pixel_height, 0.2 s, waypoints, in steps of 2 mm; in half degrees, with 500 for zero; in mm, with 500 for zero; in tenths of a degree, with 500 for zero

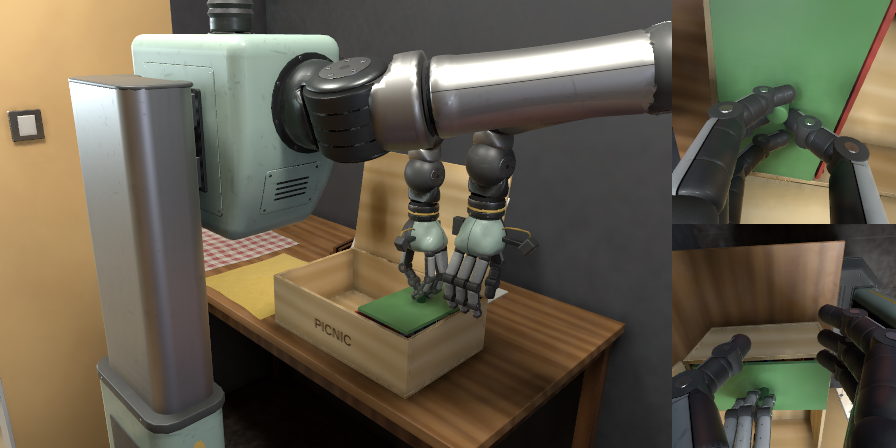R 243 424 862, -1 100 -2, -72 -2 -70, 60, tips 0 -39 145, 23 38 147, 0 38 147, -23 38 146. L 173 481 1015, 2 100 -6, -75 5 66, 7, tips 0 8 144, 23 0 146, 0 -17 147, -23 0 143. Base. Camera 1437, 0 32 95, 100 0 0

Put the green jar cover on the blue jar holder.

R477296507500500500501t500500500i500500500m500500500r500500500 L421289476500500500493t500491496i500498501m500517493r500500500 B500500500
